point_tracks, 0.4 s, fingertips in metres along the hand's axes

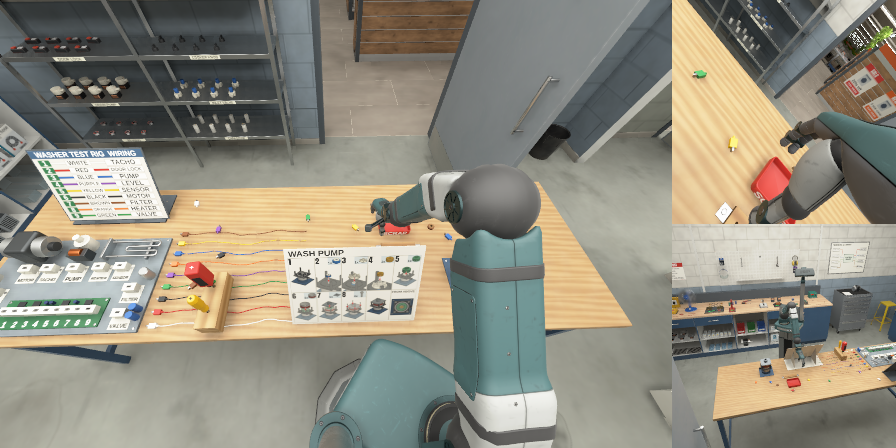R 152 -11 901, 6 53 84, -16 -83 53, 82, tips 15 -2 124, 24 95 125, 6 95 126. Base. Head 35 56. Camera 915, 0 -56 -83
0: (380.5, 199.6, 0.800)
1: (381.0, 232.1, 0.874)
2: (373.9, 208.7, 0.928)
3 thumb: (0.015, -0.002, 0.124)
4 index: (0.024, 0.095, 0.125)
5 middle: (0.006, 0.095, 0.126)
base: (0.000, 0.000, 0.000)
head: (0.612, 0.977)

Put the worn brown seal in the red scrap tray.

0: (407.2, 198.9, 0.849)
1: (401.8, 230.3, 0.922)
2: (399.1, 208.0, 0.978)
4 index: (0.024, 0.094, 0.125)
5 middle: (0.006, 0.095, 0.125)
head: (0.611, 0.976)
